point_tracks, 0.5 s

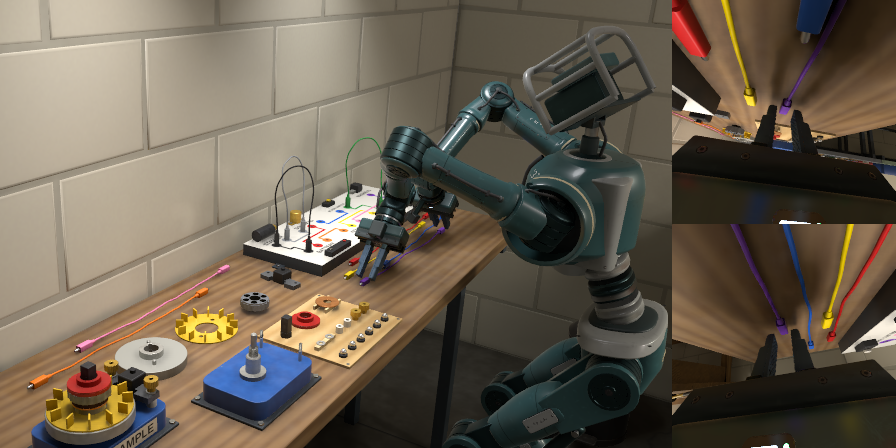R 284 -3 2034, 29 56 78, -85 -21 47, 21. L 69 111 1700, -38 88 -29, 86 22 -46, 21. Base. Camera 1523, 6 -94 -34
0: (431.9, 195.7, 1.940)
1: (447.5, 223.4, 2.024)
2: (433.5, 220.2, 2.043)
10: (385.0, 225.2, 1.734)
11: (374.0, 274.6, 1.690)
12: (357.8, 270.0, 1.709)
base: (0.000, 0.000, 0.000)

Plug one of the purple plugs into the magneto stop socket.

0: (431.5, 200.9, 1.945)
1: (446.9, 228.3, 2.029)
2: (433.1, 225.0, 2.048)
10: (384.6, 231.3, 1.739)
11: (373.6, 280.7, 1.695)
12: (357.5, 276.0, 1.714)
